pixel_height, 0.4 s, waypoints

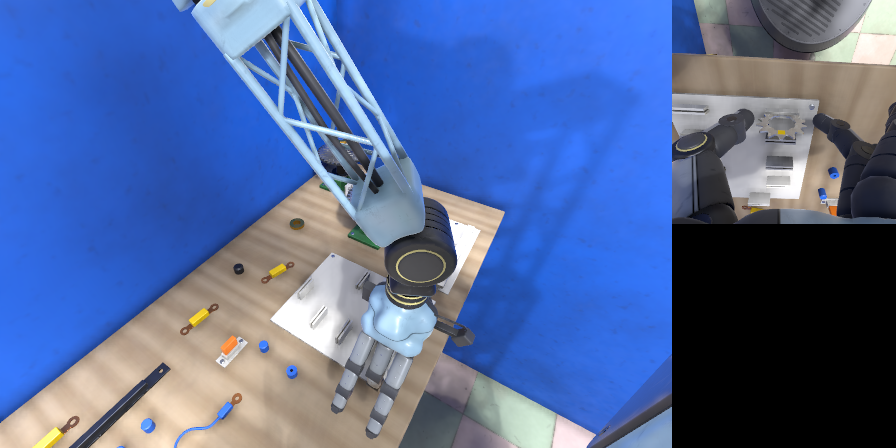R 90 562 296, -2 100 1, -55 0 -83, 77, tips 0 -51 176, 30 125 157, 0 49 178, -30 125 157. Camera 597, -1 66 75, 100 1 0

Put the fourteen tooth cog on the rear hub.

R391353035500500500466t500514484i500499501m500486483r500500500
